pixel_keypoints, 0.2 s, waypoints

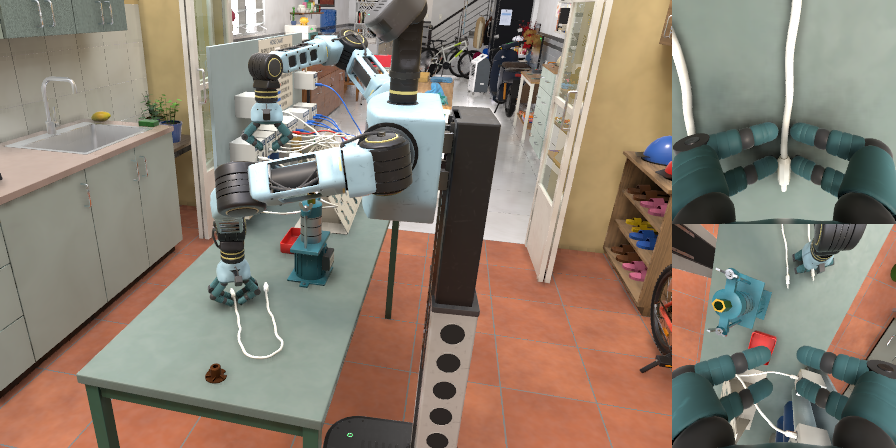R -183 -192 1366, -2 94 35, -99 3 -13, 21, tips 19 -19 109, 19 19 109, -19 19 109, -19 -19 109. L -265 211 1332, -4 92 39, -94 10 -32, 10, tips 18 13 108, 19 -13 108, -19 -13 108, -19 14 108. Base. Camera 722, 3 -92 -40

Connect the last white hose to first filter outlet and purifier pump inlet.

R429324500438392500423392500t500500500i500500500m500501500r500500500 L397561501394622502402621500t500496501i500504501m500501501r500497501
